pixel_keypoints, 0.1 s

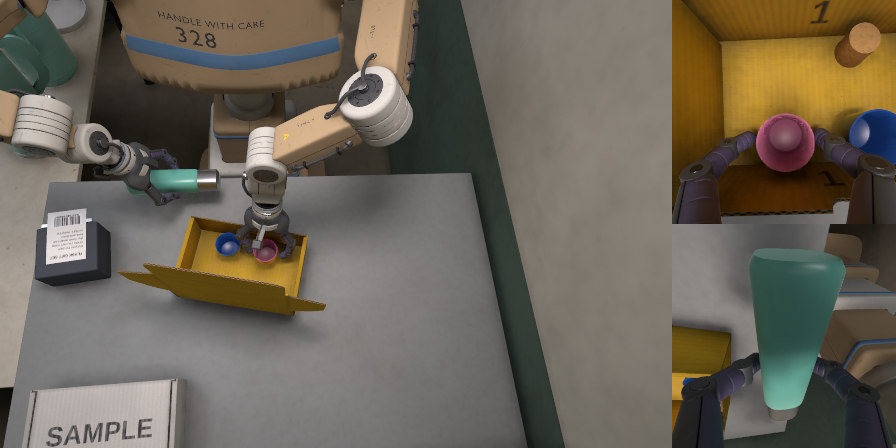R -355 -92 922, 28 18 94, -8 -98 21, 41, tips 0 -28 145, 0 29 146. L -158 62 949, -14 63 77, -98 -17 -4, 59, tips 0 38 146, 0 -37 146. Base. Camera 960, 10 -35 -93

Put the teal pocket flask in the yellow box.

R295405480337446484337416481t500534485i500452475 L431489500411535500448544500t500501500i500500500 B500500500
